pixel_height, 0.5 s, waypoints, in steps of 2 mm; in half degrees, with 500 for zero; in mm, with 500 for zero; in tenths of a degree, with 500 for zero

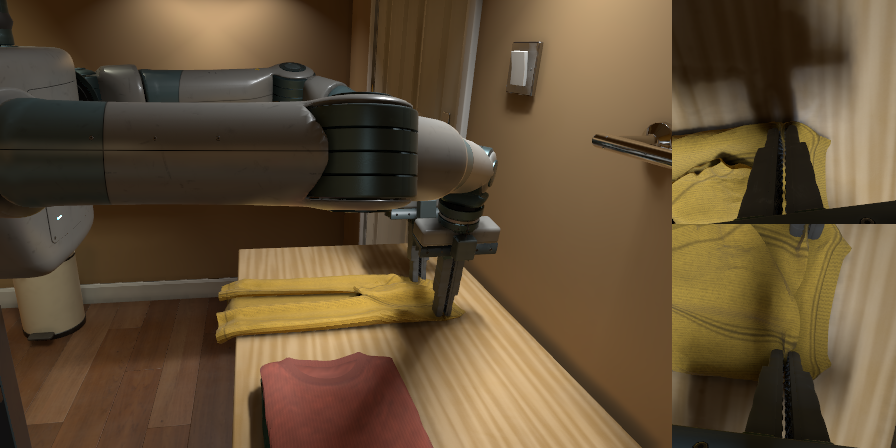R 198 417 751, -2 99 13, 98 -1 18, 4. L 176 418 880, 3 99 -14, 98 -1 17, 4. Base. Camera 1215, 1 34 94, 100 -3 0

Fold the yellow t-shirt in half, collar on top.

R439296409500500499496 L415264409500500499502 B500500500
